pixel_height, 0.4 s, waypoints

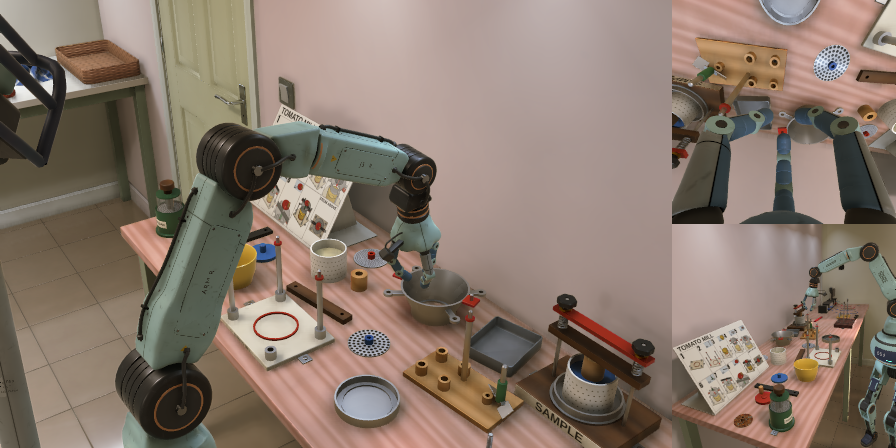R 162 801 1218, 13 98 12, -32 -7 94, 30, tips 0 -23 146, 20 12 147, -20 11 147. Base. Camera 1043, 0 49 87, 100 0 0

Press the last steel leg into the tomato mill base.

R472296223487519516501t500500500i501500499m500500499 B500500500
